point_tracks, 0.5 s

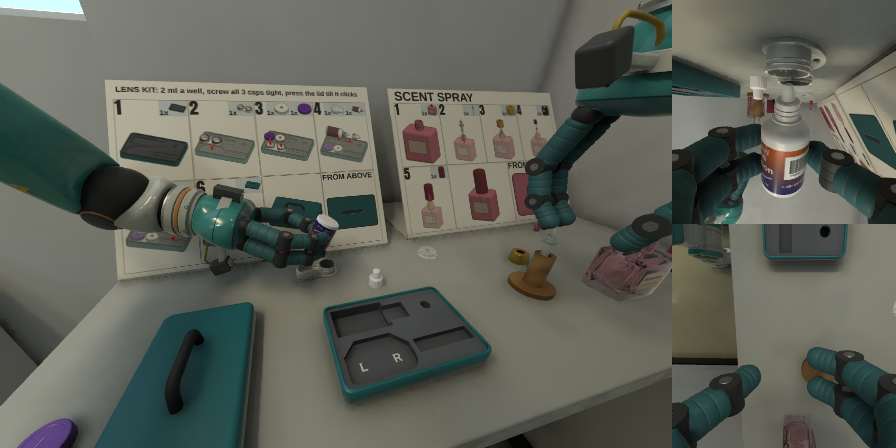R 228 -2 200, 0 90 43, -30 -41 86, 32, tips 0 -25 145, 12 24 147, -12 24 147. L -28 17 310, 96 20 22, -11 -43 89, 26, tips 0 22 145, 12 -21 146, -12 -21 146. Base. Head -14 26. Camera 216, 0 -90 -44
0: (678.7, 57.6, 0.149)
1: (632.2, 234.5, 0.178)
2: (556.8, 210.8, 0.223)
3: (0.000, -0.025, 0.145)
4: (0.012, 0.024, 0.147)
5: (-0.012, 0.024, 0.147)
10: (222.7, 217.6, 0.284)
11: (314.4, 228.0, 0.330)
12: (315.4, 244.0, 0.290)
13: (0.000, 0.022, 0.145)
14: (0.012, -0.021, 0.146)
15: (-0.012, -0.021, 0.146)
base: (0.000, 0.000, 0.000)
head: (-0.249, 0.450)

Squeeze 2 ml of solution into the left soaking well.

0: (678.7, 57.6, 0.149)
1: (632.4, 234.6, 0.178)
2: (556.7, 210.7, 0.223)
3: (0.000, -0.026, 0.146)
10: (222.7, 217.6, 0.284)
11: (314.6, 230.3, 0.324)
12: (315.2, 241.2, 0.296)
13: (0.000, 0.009, 0.140)
14: (0.012, -0.011, 0.143)
15: (-0.012, -0.012, 0.143)
head: (-0.249, 0.448)
